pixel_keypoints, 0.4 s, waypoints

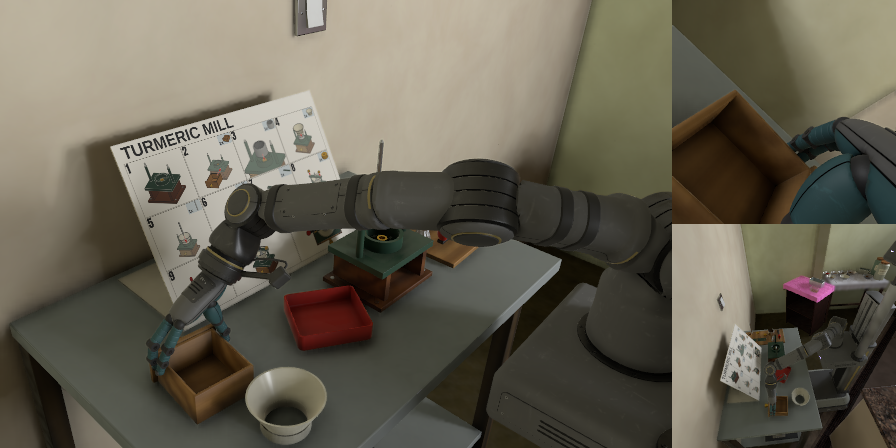R -201 180 859, -10 88 45, -73 24 -64, 81, tips 13 -15 101, 18 91 103, 3 89 105. Base. Camera 640, 5 -86 -50

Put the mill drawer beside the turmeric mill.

R356582501384673497327709504t501534504i499477504m500486501 B500500500
